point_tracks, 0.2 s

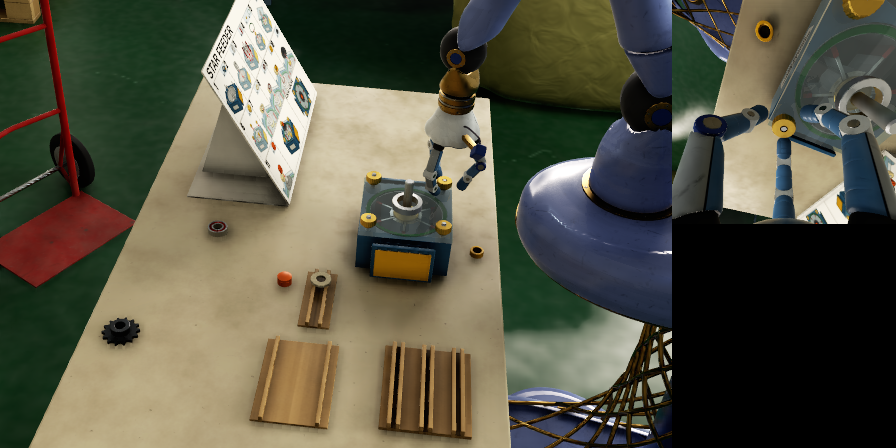R 191 -76 1547, -4 79 61, -99 -13 10, 41, tips 0 -28 147, 25 14 146, -24 14 147. Base. Camera 980, 4 -79 -61
0: (452.5, 120.5, 1.474)
1: (461.6, 181.8, 1.544)
2: (426.8, 177.5, 1.550)
3: (0.000, -0.028, 0.147)
4: (0.025, 0.014, 0.146)
5: (-0.024, 0.014, 0.147)
base: (0.000, 0.000, 0.000)

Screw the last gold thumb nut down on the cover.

0: (452.4, 120.5, 1.474)
1: (459.6, 176.5, 1.557)
2: (428.6, 182.7, 1.538)
5: (-0.024, 0.014, 0.146)
